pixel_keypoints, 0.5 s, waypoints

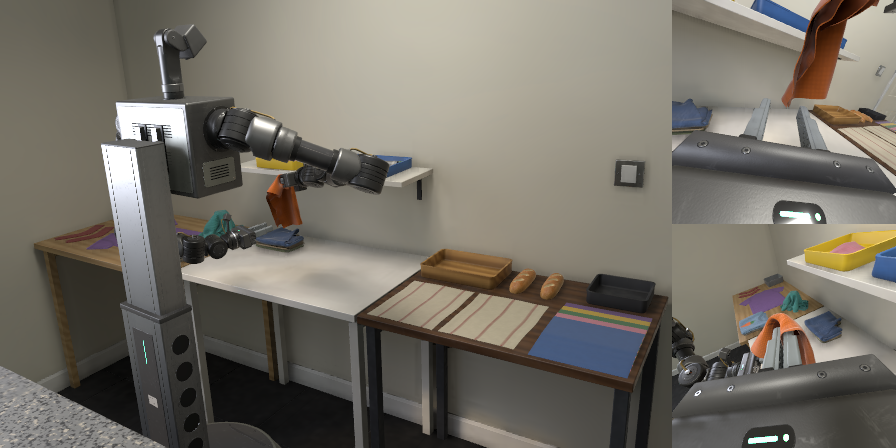R -182 -155 2166, -55 3 84, 81 -21 54, 2. L -257 13 2248, 83 -32 45, 53 22 -82, 38. Base. Camera 1645, -6 -96 -29

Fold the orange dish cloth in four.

R465429500447435501450433499 L408520506440503506434499502 B500500500
